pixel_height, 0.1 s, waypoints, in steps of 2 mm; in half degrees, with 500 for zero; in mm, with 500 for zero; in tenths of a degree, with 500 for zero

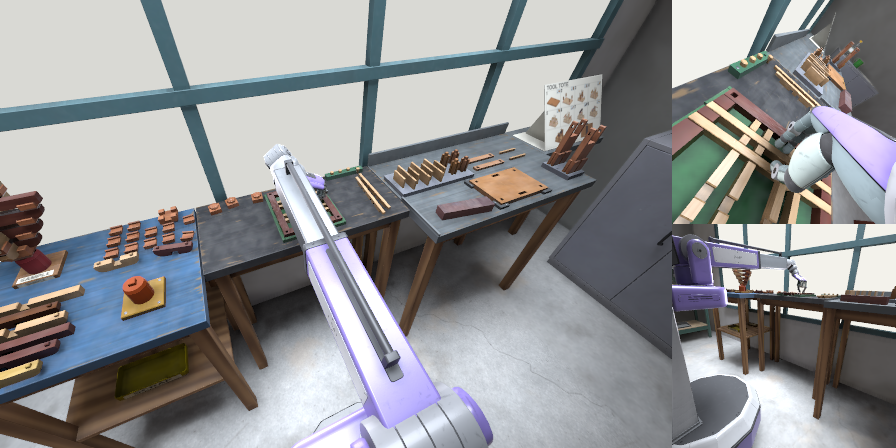R -79 627 806, -1 100 1, 91 0 41, 19, tips 15 31 121, 24 65 123, 7 65 123, -8 32 78, -18 32 69. Base. Camera 1487, 0 68 73, 100 0 0

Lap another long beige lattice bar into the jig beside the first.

R314196434500500499502t500498502i500500500m500500500r500500500l500500501 B500499500
